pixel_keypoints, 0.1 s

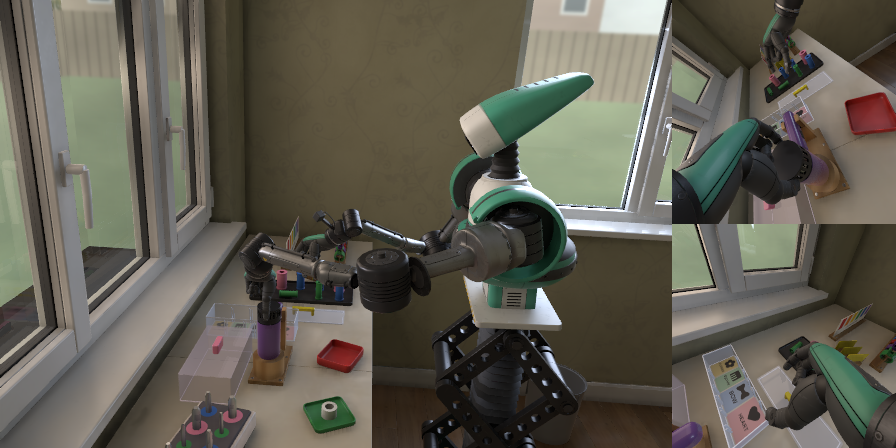R -110 133 1567, -47 88 2, -52 -29 80, 42, tips 15 8 124, 15 85 125, 6 44 74, -10 40 66, -21 39 59. L -171 211 1303, -4 95 30, 6 31 -95, 33, tips 14 -14 124, 15 -80 125, 6 -44 67, -10 -40 59, -21 -40 54. Base. Camera 1563, 4 -95 -32

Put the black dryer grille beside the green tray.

R481512500466569503459560498t500500500i501500500m500500500r499500500l500500500 L431558499433629506428620493t501490499i501511499m500500497r500499499l500499498 B500500500
